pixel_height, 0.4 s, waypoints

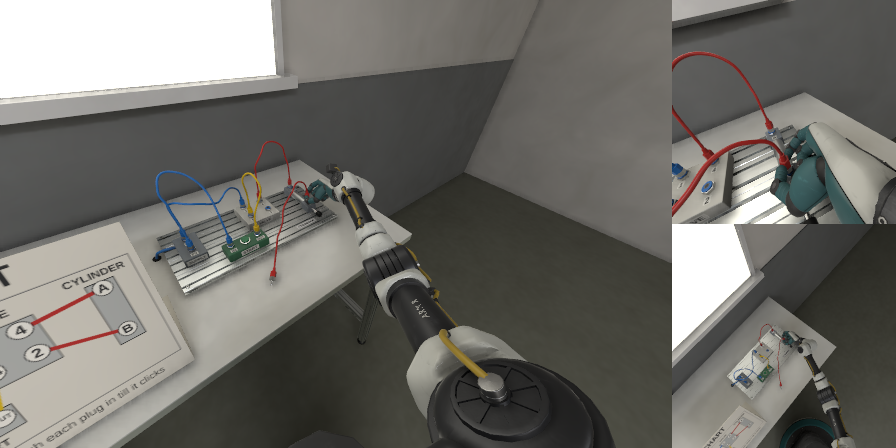R -72 510 725, -78 62 -2, -6 -4 100, 2, tips 21 36 105, 18 60 108, 7 45 63, -10 43 56, -22 42 51. Base. Head -41 36. Camera 565, 5 65 76, 100 -7 0

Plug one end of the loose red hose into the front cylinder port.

R304197057498500501509t499492502i499507500m500500503r500500501l500499502 B500500500 E500500
